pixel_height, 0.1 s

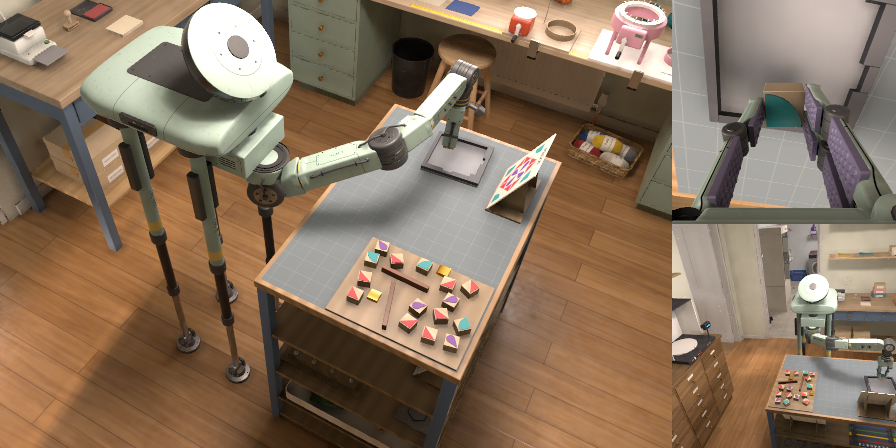R 404 1372 1589, -1 100 0, -28 0 -96, 35. Base. Camera 1455, 2 75 66, 100 -2 0

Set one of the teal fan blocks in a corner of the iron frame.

R448127083500512499496 B500500500
